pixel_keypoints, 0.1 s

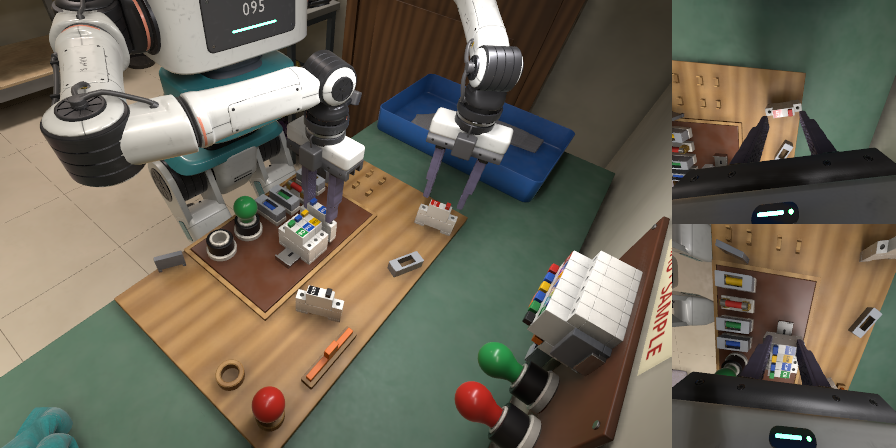R -30 -31 725, -8 67 74, 77 50 -38, 44. L 216 -56 751, -7 67 74, 90 36 -24, 57. Base. Camera 613, 8 -67 -74

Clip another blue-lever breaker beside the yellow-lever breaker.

R485404501471468498492489503 L627382500 B500500500
